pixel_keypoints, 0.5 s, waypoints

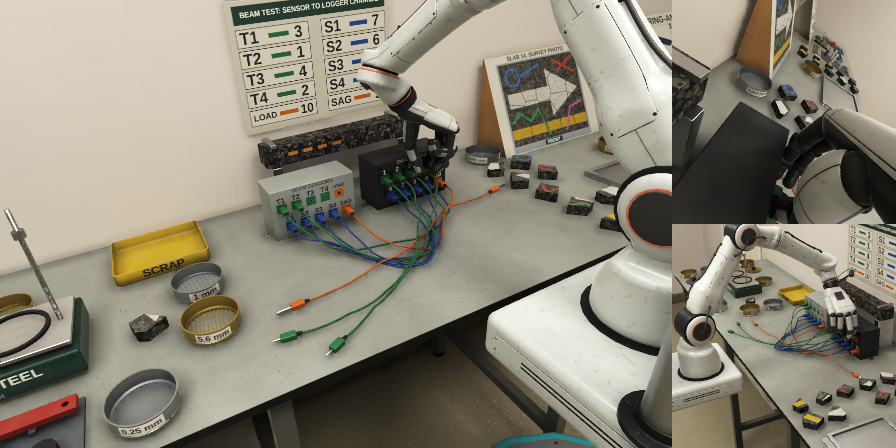R 226 -143 1127, 7 85 52, 93 -24 27, 18, tips 21 48 176, 33 87 178, 9 88 178, -14 57 92, -30 55 84. Base. Camera 539, -9 -87 -49

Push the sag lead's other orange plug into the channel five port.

R600325481588399483607395479t500497501i500500500m500500499r500500501l500500500 B500500500
